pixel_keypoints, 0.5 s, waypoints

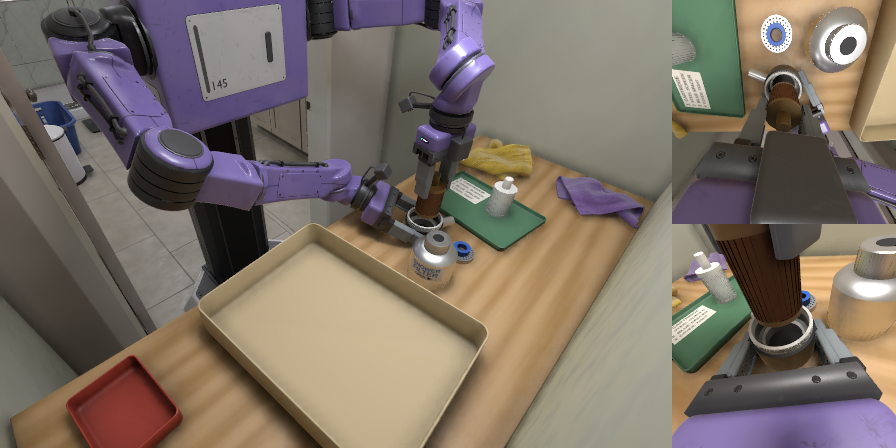R 179 5 744, 88 47 4, -30 62 -72, 77. L 184 -73 672, -2 75 66, -85 33 -41, 46. Camera 511, 2 -75 -66

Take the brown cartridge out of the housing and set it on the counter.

R534462500586482495580522504 L602357405572453432603450402
